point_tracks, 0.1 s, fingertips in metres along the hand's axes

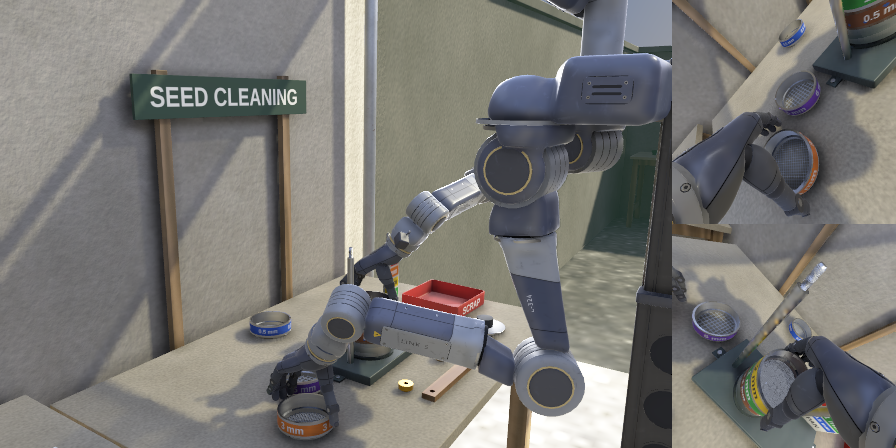R 73 173 1237, 0 98 21, -94 -8 33, 96, tips 15 -12 123, 22 109 123, 4 104 125, -13 100 122, -28 99 105. L -47 319 1006, -1 98 19, 64 15 -75, 96, tips 16 20 119, 21 -113 120, 4 -111 122, -13 -111 119, -27 -106 101. Base. Camera 561, 0 -98 -21
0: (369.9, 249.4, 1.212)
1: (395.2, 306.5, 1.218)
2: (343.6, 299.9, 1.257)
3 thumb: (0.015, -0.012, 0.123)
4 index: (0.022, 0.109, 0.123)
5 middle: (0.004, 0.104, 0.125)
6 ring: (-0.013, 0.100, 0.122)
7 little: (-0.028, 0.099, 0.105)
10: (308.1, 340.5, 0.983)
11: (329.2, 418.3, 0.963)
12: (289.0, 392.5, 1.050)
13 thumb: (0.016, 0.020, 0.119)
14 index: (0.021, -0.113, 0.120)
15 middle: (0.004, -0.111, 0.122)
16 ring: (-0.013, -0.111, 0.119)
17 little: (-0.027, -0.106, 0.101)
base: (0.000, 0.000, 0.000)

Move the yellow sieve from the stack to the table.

0: (370.0, 250.1, 1.212)
1: (393.4, 306.9, 1.220)
2: (345.6, 300.9, 1.256)
3 thumb: (0.016, -0.004, 0.125)
4 index: (0.021, 0.103, 0.126)
5 middle: (0.004, 0.101, 0.126)
7 little: (-0.028, 0.100, 0.105)
10: (307.9, 333.9, 0.982)
11: (329.1, 411.7, 0.962)
12: (288.8, 386.4, 1.049)
13 thumb: (0.015, 0.020, 0.119)
14 index: (0.021, -0.112, 0.121)
15 middle: (0.004, -0.113, 0.121)
16 ring: (-0.013, -0.112, 0.118)
17 little: (-0.028, -0.110, 0.098)
